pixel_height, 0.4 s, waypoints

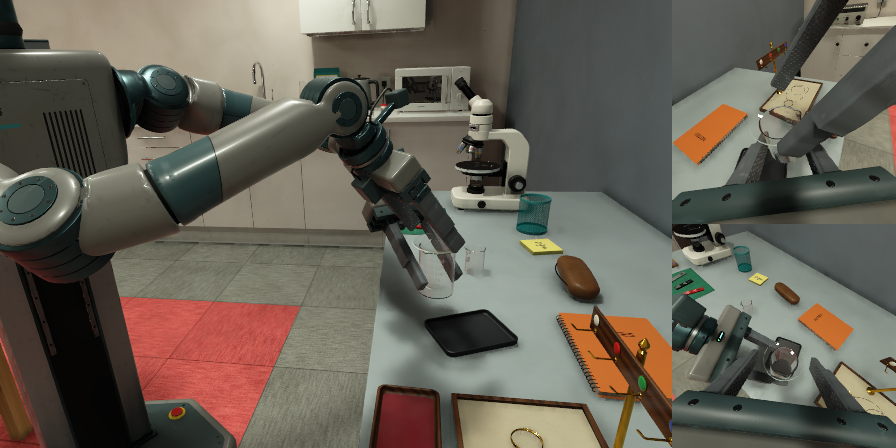R 140 250 621, 57 77 28, 45 0 -89, 95. L 153 330 622, 33 58 -74, -91 0 -40, 56. Camera 466, -1 35 94, 100 4 0

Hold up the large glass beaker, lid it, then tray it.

R394214256 L436275136500500500494
